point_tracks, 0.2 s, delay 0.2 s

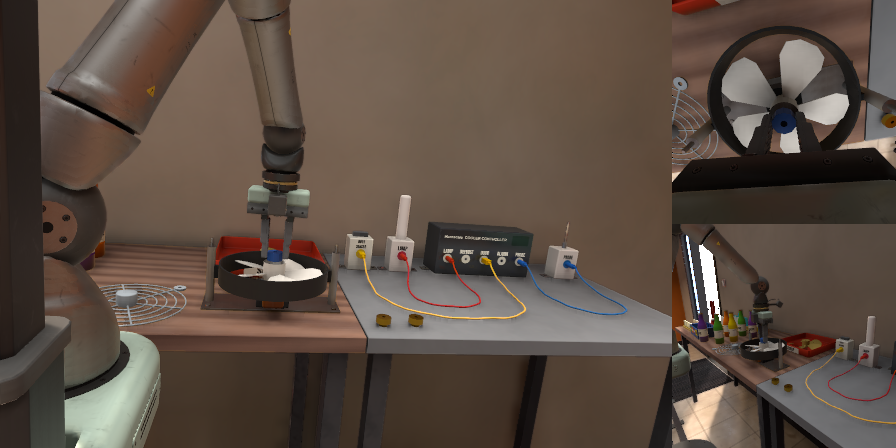R -116 52 885, -10 98 18, 99 9 6, 29. Base. Camera 1130, 9 -98 -18
0: (279.1, 188.1, 0.863)
1: (261.6, 249.4, 0.884)
2: (287.2, 251.5, 0.887)
base: (0.000, 0.000, 0.000)

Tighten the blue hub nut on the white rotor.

0: (279.0, 188.0, 0.863)
1: (271.5, 249.1, 0.893)
2: (277.4, 251.7, 0.878)
